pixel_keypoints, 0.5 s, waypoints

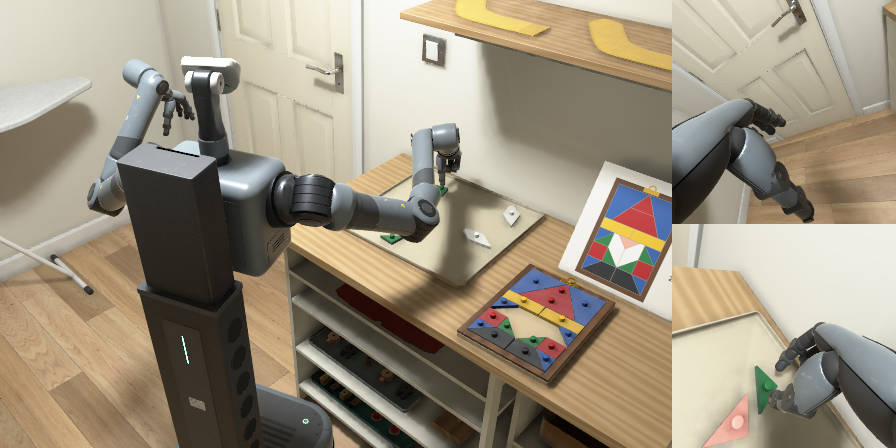R 335 -143 2035, 3 83 56, 35 -53 77, 15, tips 16 25 124, 25 68 125, 6 44 74, -13 40 67. L -483 -307 2009, 3 82 57, -42 53 -74, 96, tips 17 13 122, 29 -106 123, 6 -107 125, -18 -107 121. Base. Camera 1105, -3 -82 -57

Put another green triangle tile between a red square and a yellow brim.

R608382504605437506606431502t500505500i499494500m500500499r500500500 L336294500 B500500500
